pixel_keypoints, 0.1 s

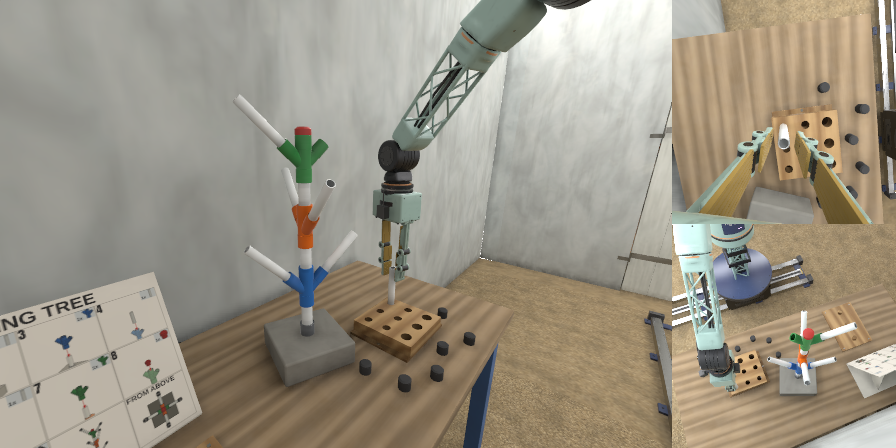R 173 139 936, 0 96 26, 55 22 -80, 44. Camera 534, 1 -96 -27

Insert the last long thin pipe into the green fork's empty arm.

R557511499548562500563573500
